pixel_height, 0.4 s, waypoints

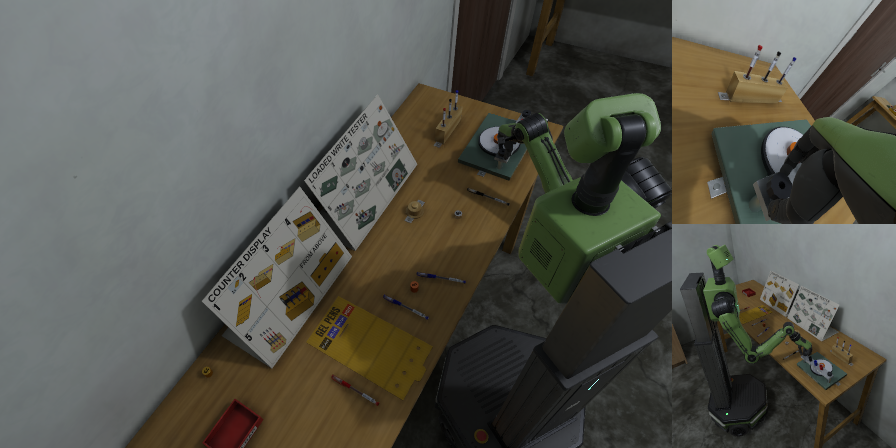R 419 1197 1137, -1 100 0, -10 0 99, 17, tips 13 25 125, 16 70 125, 6 45 69, -10 42 62. Base. Camera 1294, -9 80 59, 99 11 0

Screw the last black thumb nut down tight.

R503150098500501500487t485510500i515490500m500500499r500500499 B500500500
